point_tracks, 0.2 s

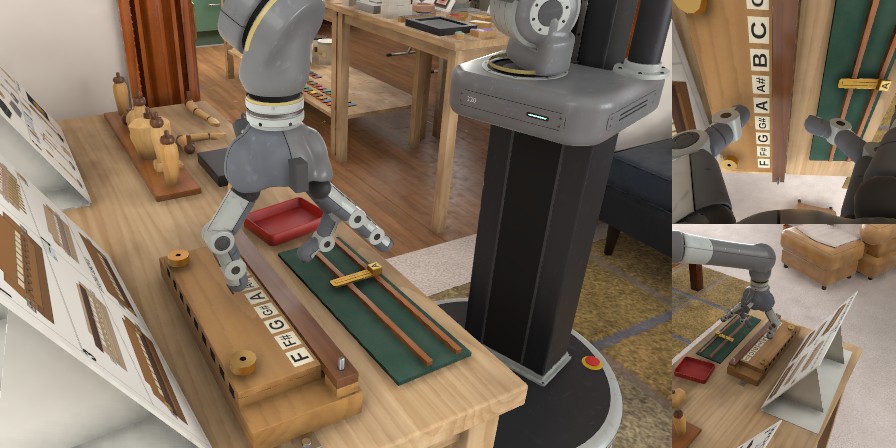R -66 46 724, -2 88 48, 88 -21 42, 64, tips 0 -54 176, 30 124 157, 0 34 162, -30 125 157. Camera 476, 1 -88 -48
0: (276.1, 168.7, 0.667)
1: (245.4, 270.9, 0.707)
2: (311.1, 253.9, 0.742)
3: (0.000, -0.054, 0.176)
4: (0.030, 0.124, 0.157)
5: (0.000, 0.034, 0.162)
6: (-0.030, 0.125, 0.157)

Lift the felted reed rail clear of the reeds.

0: (276.0, 169.2, 0.667)
1: (250.9, 269.9, 0.710)
2: (305.9, 255.7, 0.739)
3: (0.000, -0.042, 0.166)
5: (0.000, 0.031, 0.160)
6: (-0.030, 0.124, 0.157)
